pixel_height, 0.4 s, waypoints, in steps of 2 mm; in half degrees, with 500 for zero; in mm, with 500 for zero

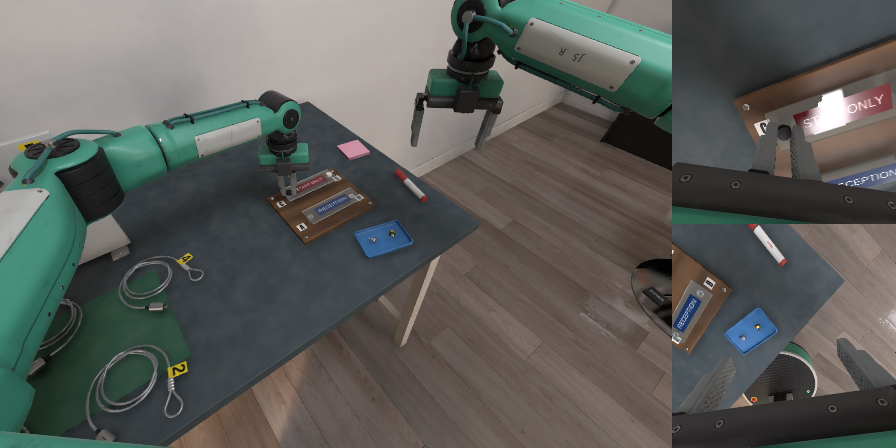R 209 330 523, 0 100 0, 100 0 -8, 110. L -121 531 615, -1 100 -1, 100 1 9, 15. Camera 1380, 0 73 68, 100 0 0

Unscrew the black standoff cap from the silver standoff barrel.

R446139525500500500500 L288188425500398500485
